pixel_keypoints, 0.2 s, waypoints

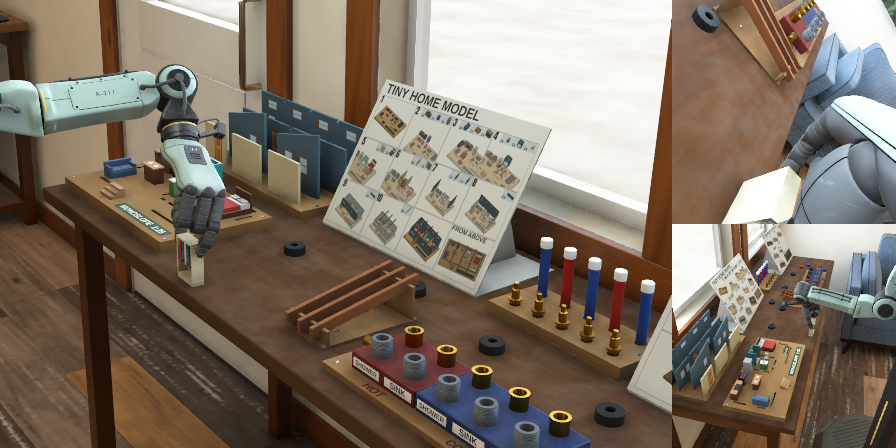R -241 27 1793, -22 96 19, 56 28 -78, 33, tips 20 19 149, 19 92 150, 8 52 90, -13 48 80. Base. Camera 721, 2 -93 -36

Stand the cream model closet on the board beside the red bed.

R370419500351518497361528504t500509499i501492499m500499496r500500496
